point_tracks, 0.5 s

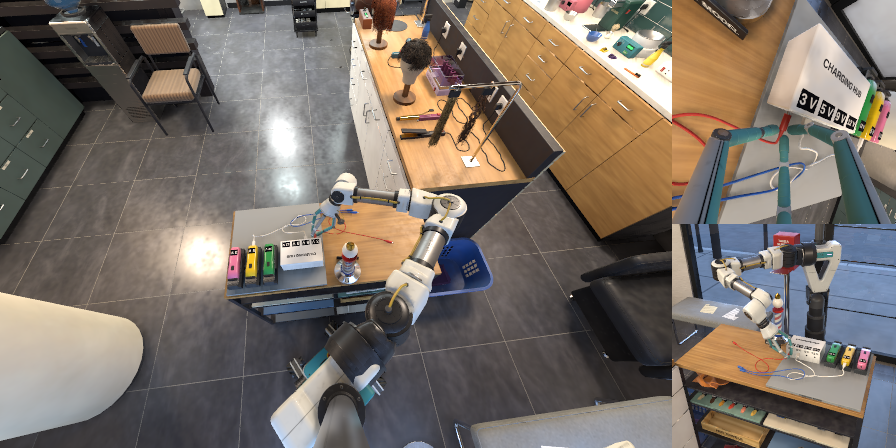R -98 41 1095, -46 65 61, -89 -29 -36, 11, tips 0 -15 199, 11 6 200, -7 4 200. Base. Head -42 60. Camera 1027, 0 -49 -87
0: (324.9, 214.2, 1.023)
1: (316.6, 232.9, 1.101)
2: (310.3, 231.0, 1.090)
3: (0.000, -0.015, 0.199)
4: (0.011, 0.006, 0.200)
5: (-0.007, 0.004, 0.200)
base: (0.000, 0.000, 0.000)
head: (-0.734, 1.048)

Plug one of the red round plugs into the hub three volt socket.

0: (324.6, 214.1, 1.025)
1: (315.2, 232.5, 1.101)
2: (311.2, 231.3, 1.094)
3: (0.000, -0.010, 0.198)
4: (0.004, 0.002, 0.198)
5: (0.000, 0.000, 0.197)
head: (-0.733, 1.048)
